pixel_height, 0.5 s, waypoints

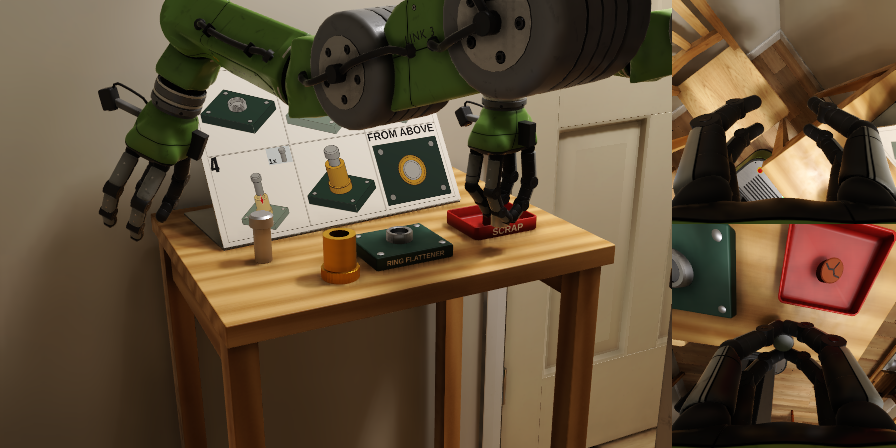R 220 389 1106, 1 100 0, 82 -1 57, 0, tips 19 -6 146, 18 4 146, -18 5 146, -18 -5 147. L -254 330 964, -41 91 11, 26 0 97, 50, tips 18 33 147, 18 -33 147, -18 -33 147, -18 33 147. Base. Camera 448, -1 34 94, 100 3 0

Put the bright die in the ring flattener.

R414200077500475501500t500519489i500472483m500471482r500529482 L137213117500500500499t500500500i500500500m500500500r500500500 B500500500
